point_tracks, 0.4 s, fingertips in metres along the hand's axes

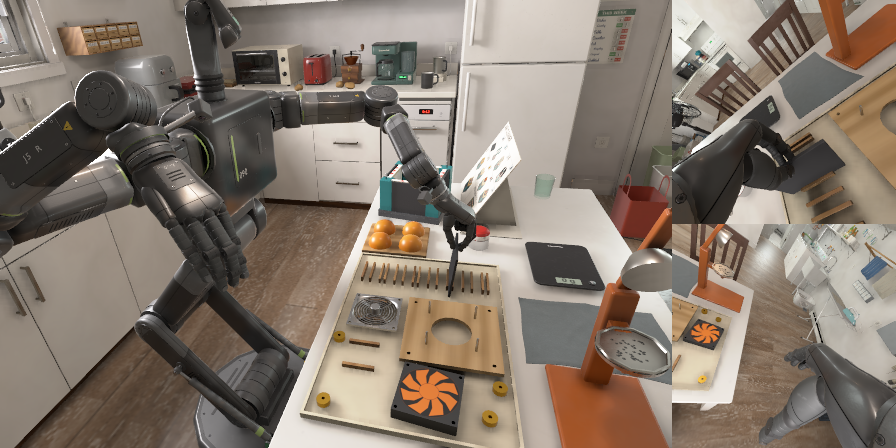R -168 45 554, 5 88 47, 78 26 -57, 96, tips 15 -12 123, 21 106 124, 4 106 125, -13 107 122, -28 104 102. L 315 54 1075, 6 88 48, -97 -7 24, 2, tips 15 -38 125, 24 -55 125, 6 -55 126, -10 -40 65, -21 -39 58. Base. Camera 1452, -6 -88 -47
0: (189.8, 172.9, 0.498)
1: (184.9, 244.4, 0.588)
2: (237.4, 271.1, 0.521)
3 thumb: (0.015, -0.012, 0.123)
4 index: (0.021, 0.106, 0.124)
5 middle: (0.004, 0.106, 0.125)
6 ring: (-0.013, 0.107, 0.122)
7 little: (-0.028, 0.104, 0.102)
10: (460.4, 202.0, 1.018)
11: (452.0, 243.4, 1.077)
12: (460.7, 244.1, 1.072)
13 thumb: (0.015, -0.038, 0.125)
14 index: (0.024, -0.055, 0.125)
15 middle: (0.006, -0.055, 0.126)
16 ring: (-0.010, -0.040, 0.065)
17 little: (-0.021, -0.039, 0.058)
base: (0.000, 0.000, 0.000)

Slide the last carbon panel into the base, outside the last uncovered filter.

0: (190.0, 172.9, 0.498)
1: (185.1, 244.4, 0.588)
2: (237.6, 271.0, 0.521)
10: (462.2, 184.0, 0.995)
11: (453.9, 227.4, 1.054)
12: (462.0, 227.9, 1.049)
13 thumb: (0.016, -0.053, 0.120)
14 index: (0.023, -0.050, 0.123)
15 middle: (0.006, -0.047, 0.122)
16 ring: (-0.010, -0.040, 0.060)
17 little: (-0.020, -0.040, 0.054)
